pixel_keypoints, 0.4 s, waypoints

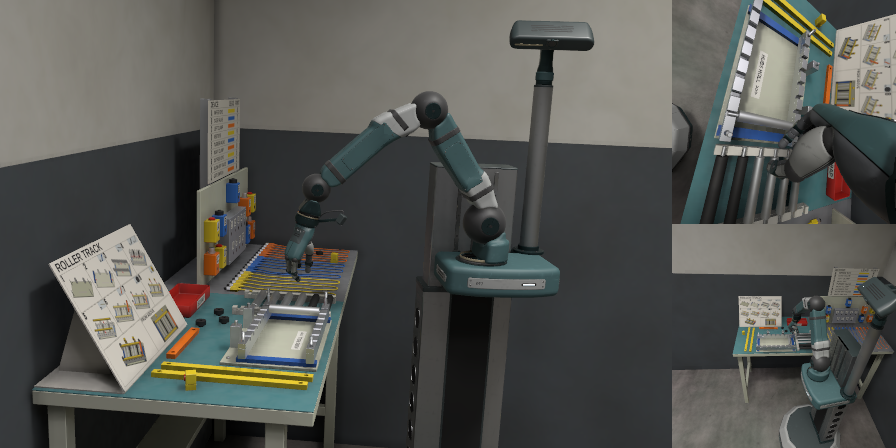R -90 133 1879, 10 78 62, -63 53 -57, 13, tips 15 27 125, 15 66 125, 7 43 74. Base. Camera 628, 4 -98 -19

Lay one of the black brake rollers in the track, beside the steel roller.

R465509532475564519467568524t500500500i500500500m500500500 B500500500
